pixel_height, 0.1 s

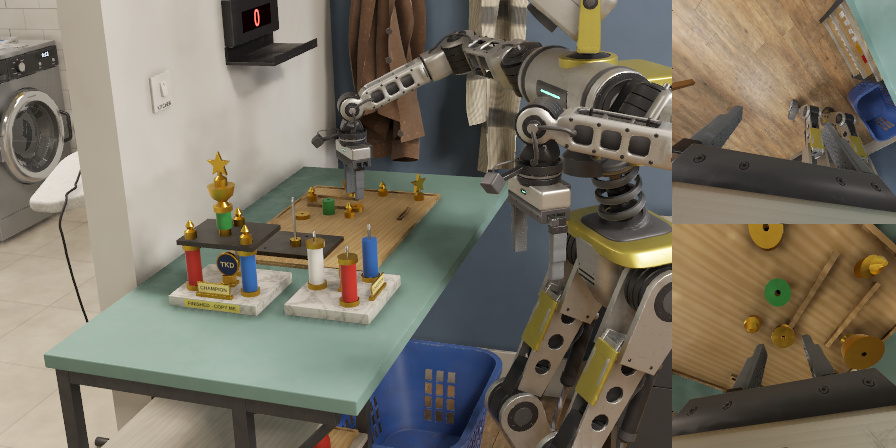R 9 739 2292, 0 100 0, -35 0 93, 50. L 274 564 1386, 0 100 0, -26 0 96, 110. Base. Camera 793, -2 34 94, 100 5 0

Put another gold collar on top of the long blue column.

R354193046500500500500 B500500500
